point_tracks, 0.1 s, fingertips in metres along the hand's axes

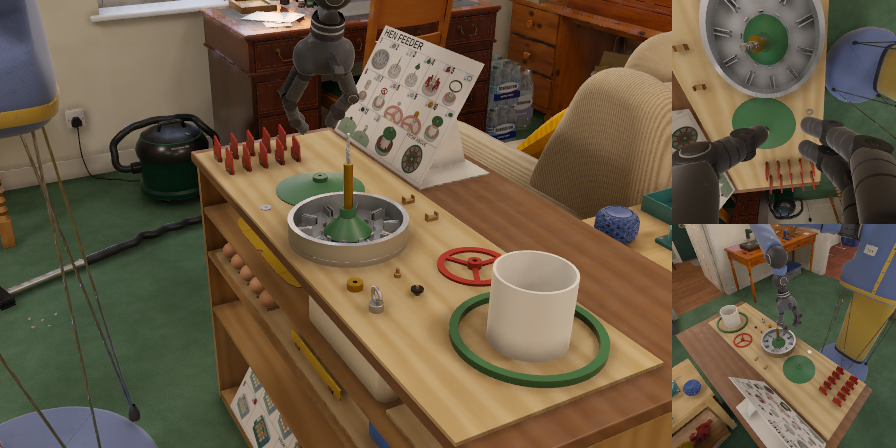R -37 -200 1447, -12 75 65, -96 9 -27, 36, tips 0 -30 177, 15 28 178, -15 29 178. Base. Camera 706, -1 -89 -46
0: (322.2, 61.6, 1.369)
1: (329.6, 117.0, 1.455)
2: (301.1, 118.4, 1.440)
3 thumb: (0.000, -0.030, 0.177)
4 index: (0.015, 0.028, 0.178)
5 middle: (-0.015, 0.029, 0.178)
base: (0.000, 0.000, 0.000)

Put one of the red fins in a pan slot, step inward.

0: (300.7, 64.8, 1.426)
1: (309.8, 119.3, 1.508)
2: (282.4, 121.2, 1.491)
4 index: (0.015, 0.029, 0.178)
5 middle: (-0.015, 0.028, 0.178)
